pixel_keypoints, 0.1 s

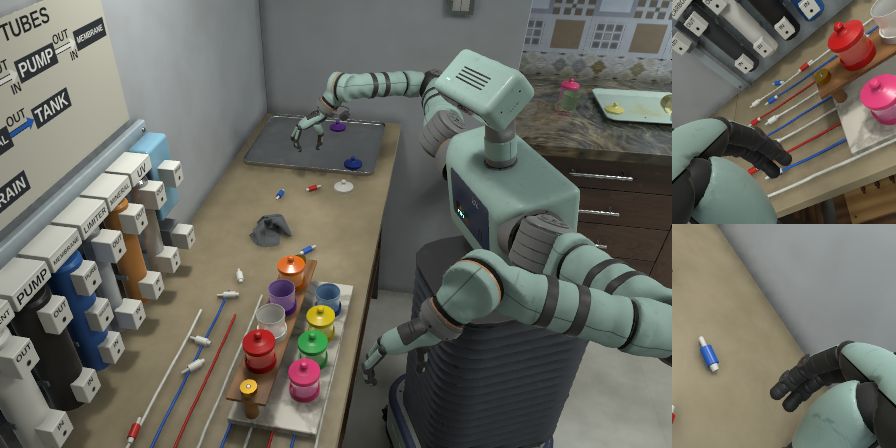R -80 -226 1579, -2 81 58, -100 4 -9, 40, tips 13 13 104, 20 65 105, 6 66 105. L 92 225 820, 0 81 59, 98 -12 17, 64, tips 13 -1 105, 20 -77 105, 5 -78 105. Base. Camera 1727, 0 -81 -59

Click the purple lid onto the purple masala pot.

R475319530484374528467374530t500499500m500501500 L565636500586712500532725499t500500500i500500500m500500500 B500500500
